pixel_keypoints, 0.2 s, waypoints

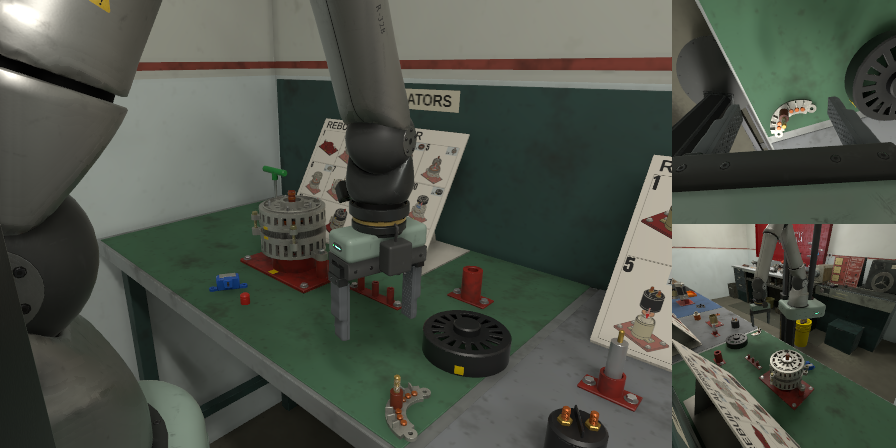R 51 117 595, 1 95 33, 87 -17 46, 90. Base. Camera 404, -1 -95 -32

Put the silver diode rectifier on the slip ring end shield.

R558529446519693436587648459 B500500500
